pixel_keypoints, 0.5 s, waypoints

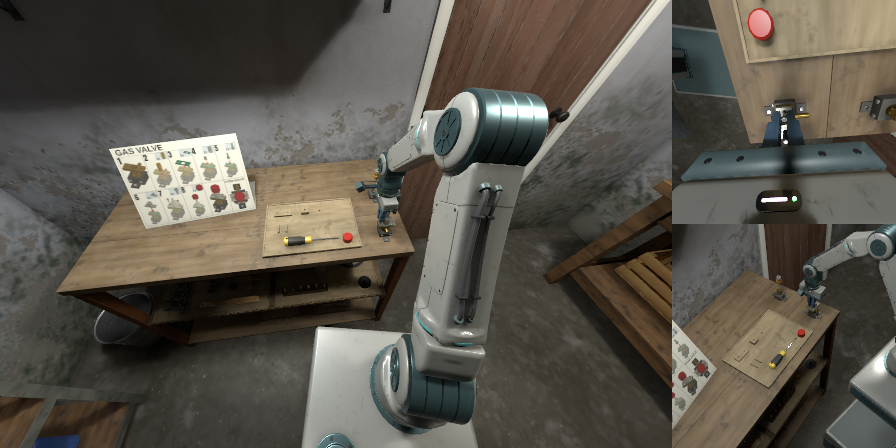R 162 -25 801, 1 64 77, -12 -76 64, 8. Camera 691, 0 -64 -77

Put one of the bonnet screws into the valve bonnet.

R548456516544495519543489510
